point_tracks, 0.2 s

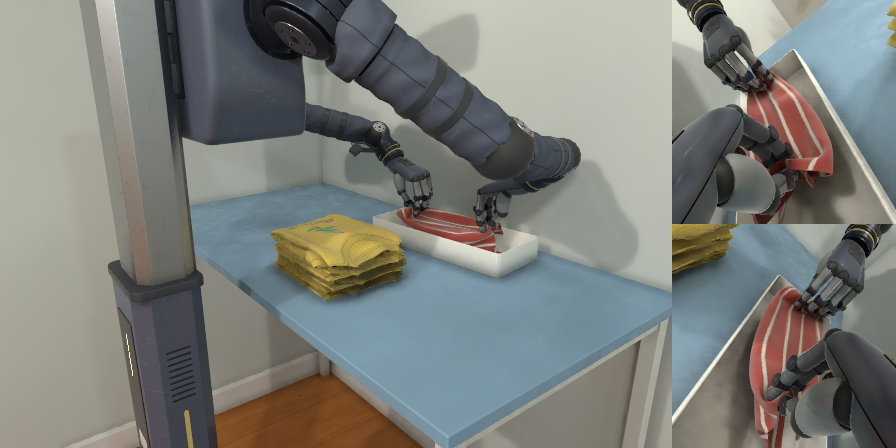R 334 7 1150, -10 89 43, -67 -38 64, 0, tips 10 48 120, 23 50 125, 4 59 127, -13 49 122, -28 50 109. L 192 -36 1299, 15 98 16, -66 -2 75, 0, tips 17 -47 121, 22 -59 126, 5 -56 125, -13 -51 122, -28 -54 110. Base. Camera 442, -2 -95 -30
0: (499.1, 175.6, 1.098)
1: (490.1, 228.2, 1.144)
2: (482.4, 224.6, 1.157)
3: (0.010, 0.048, 0.120)
4: (0.023, 0.050, 0.125)
5: (0.004, 0.059, 0.127)
6: (-0.013, 0.049, 0.122)
7: (-0.028, 0.050, 0.109)
10: (406.0, 160.9, 1.280)
11: (409.0, 208.7, 1.306)
12: (415.2, 208.7, 1.291)
13: (0.017, -0.047, 0.121)
14: (0.022, -0.059, 0.126)
15: (0.005, -0.056, 0.125)
16: (-0.013, -0.051, 0.122)
17: (-0.028, -0.054, 0.110)
base: (0.000, 0.000, 0.000)

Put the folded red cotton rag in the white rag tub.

0: (499.0, 180.5, 1.103)
1: (490.1, 232.6, 1.149)
2: (482.4, 229.0, 1.162)
3: (0.019, 0.068, 0.110)
4: (0.019, 0.037, 0.118)
5: (0.005, 0.046, 0.121)
6: (-0.012, 0.049, 0.121)
7: (-0.027, 0.050, 0.109)
10: (406.2, 164.9, 1.284)
11: (409.2, 212.5, 1.312)
12: (415.4, 212.6, 1.296)
13: (0.019, -0.067, 0.111)
14: (0.020, -0.041, 0.118)
15: (0.005, -0.049, 0.121)
16: (-0.013, -0.052, 0.122)
